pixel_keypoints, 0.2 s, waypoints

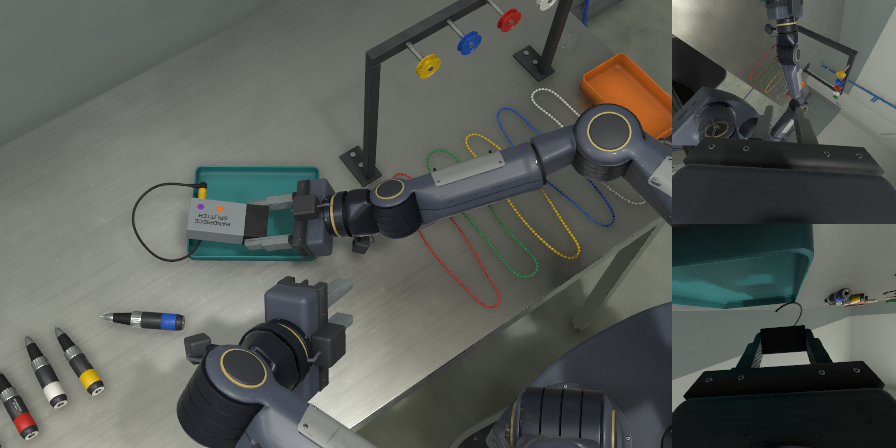R -124 1 1286, -95 11 30, -5 89 -46, 55. L 5 87 907, 45 -27 85, -1 -95 -30, 30. Camera 2075, -1 -46 -89

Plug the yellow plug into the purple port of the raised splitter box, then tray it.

R497474519430463522426517526 L449684500
